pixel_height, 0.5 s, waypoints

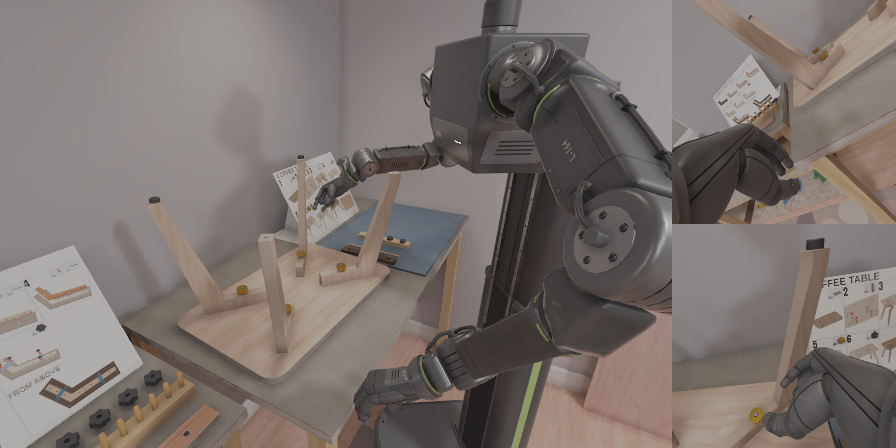R -56 398 1069, -46 72 -51, -56 21 80, 21, tips 13 16 104, 13 63 105, 5 37 62, -8 34 56, -18 33 50. L 63 544 448, -20 98 3, 95 20 -23, 13, tips 13 -27 104, 17 -52 106, 3 -52 105, -11 -52 102, -23 -54 92. Base. Camera 605, 0 39 92, 100 1 0

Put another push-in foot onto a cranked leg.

R370222115516570478500t500500500i500500500m500500500r500500499l500500499 L375409061500500500501t500500500i500500500m500500501r500500500l500500500 B500500500
